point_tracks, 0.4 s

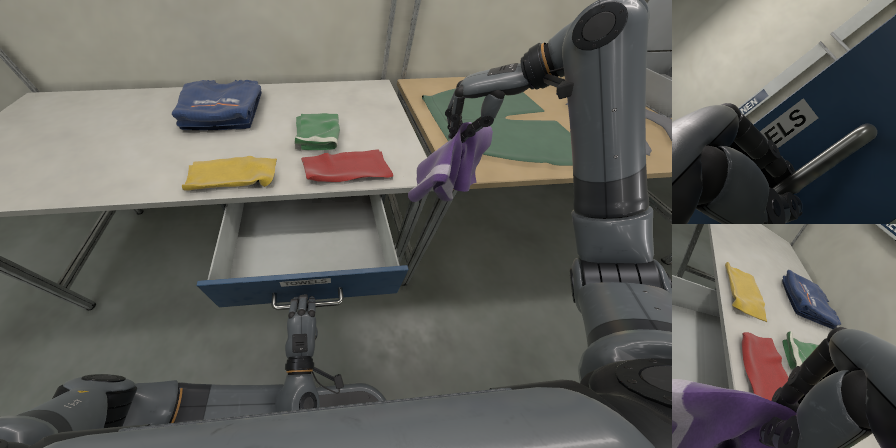R 247 -189 513, -9 56 82, -84 -49 24, 1, tips 20 31 123, 24 50 125, 6 48 125, -13 48 121. L -71 211 673, -4 -37 93, 2 93 37, 0, tips 16 -36 123, 24 -53 126, 6 -52 123, -13 -52 122. Base. Head -5 52. Camera 1365, 0 -61 -79
0: (491.7, 67.3, 0.414)
1: (461.1, 132.3, 0.510)
2: (451.2, 128.1, 0.515)
3: (0.020, 0.031, 0.123)
4: (0.024, 0.050, 0.125)
5: (0.006, 0.048, 0.125)
6: (-0.013, 0.048, 0.121)
10: (304.9, 337.6, 0.562)
11: (308.6, 305.1, 0.677)
12: (308.1, 299.0, 0.670)
13: (0.016, -0.036, 0.123)
14: (0.024, -0.053, 0.126)
15: (0.006, -0.052, 0.123)
16: (-0.013, -0.052, 0.122)
base: (0.000, 0.000, 0.000)
head: (-0.086, 0.908)

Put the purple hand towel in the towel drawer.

0: (492.1, 67.1, 0.413)
1: (461.1, 132.1, 0.510)
2: (451.7, 128.2, 0.515)
3: (0.023, 0.071, 0.103)
4: (0.022, 0.024, 0.110)
5: (0.006, 0.035, 0.117)
6: (-0.012, 0.048, 0.121)
10: (305.3, 338.2, 0.561)
11: (308.8, 305.6, 0.676)
12: (308.4, 299.5, 0.669)
13: (0.020, -0.061, 0.112)
14: (0.022, -0.035, 0.118)
15: (0.006, -0.047, 0.121)
16: (-0.013, -0.047, 0.119)
base: (-0.030, 0.000, 0.000)
